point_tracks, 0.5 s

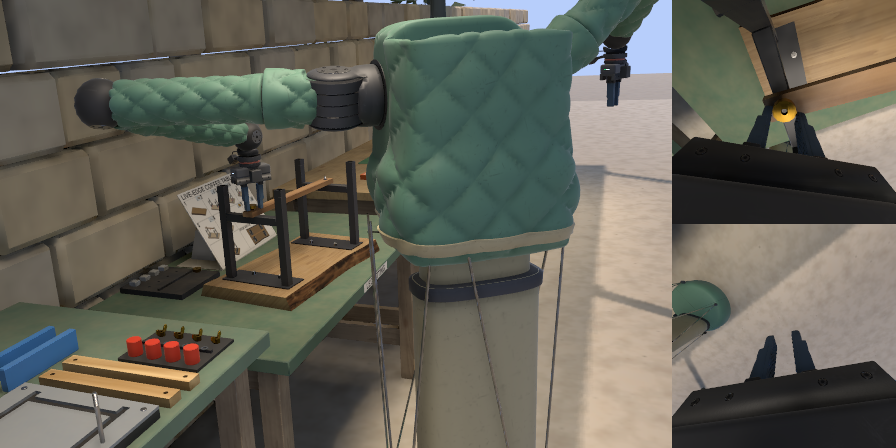R 880 -387 2180, 6 96 27, 68 -24 69, 22. L -246 -56 2052, 6 96 27, 86 -19 48, 32. Base. Camera 1491, -6 -96 -27
0: (613.8, 62.7, 2.147)
1: (609.0, 102.1, 2.165)
2: (614.3, 100.6, 2.195)
10: (249.0, 164.9, 2.019)
11: (260.7, 202.9, 2.064)
12: (244.8, 205.9, 2.039)
base: (0.000, 0.000, 0.000)

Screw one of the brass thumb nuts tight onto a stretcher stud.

0: (612.9, 63.4, 2.153)
1: (608.2, 102.7, 2.170)
2: (613.6, 101.2, 2.200)
10: (246.6, 164.7, 2.028)
11: (258.2, 202.5, 2.073)
12: (242.5, 205.5, 2.048)
